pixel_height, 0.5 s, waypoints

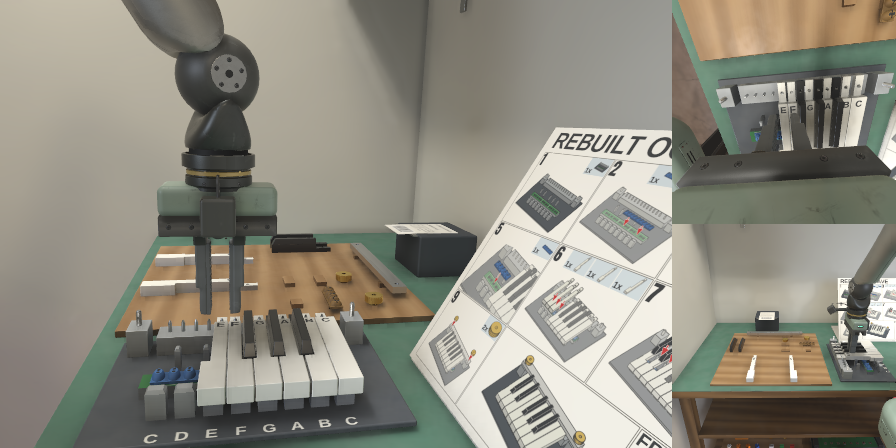R -113 185 474, 0 100 0, 98 0 20, 18. Base. Camera 262, 1 21 98, 100 -4 0

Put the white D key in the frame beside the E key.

R222259084500555500507 B500500500
